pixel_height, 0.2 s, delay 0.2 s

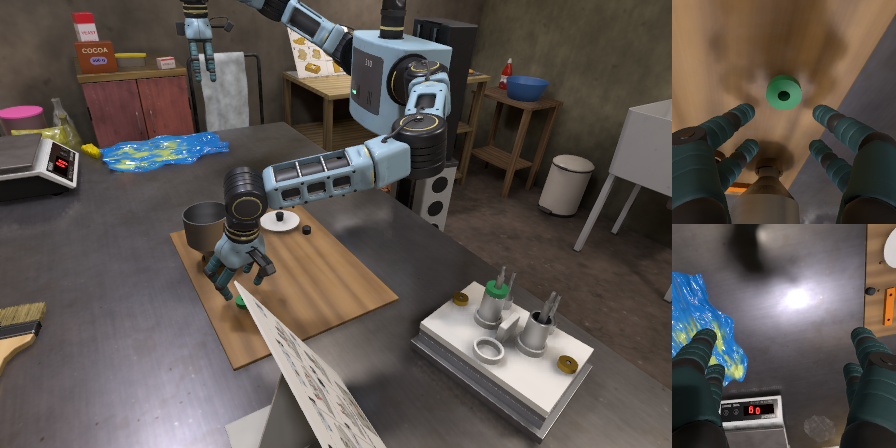R -352 244 1157, 0 100 0, 34 0 -94, 112, tips 19 -66 131, 19 66 131, -19 66 131, -19 -66 131. L -172 517 610, -18 97 19, -72 0 -69, 49, tips 18 32 131, 19 -33 131, -19 -32 131, -19 32 131. Base. Camera 578, 2 53 85, 100 -4 0

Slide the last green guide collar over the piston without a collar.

R203071334 L239291033500500500499t500500500i500500500m500501500r500500500
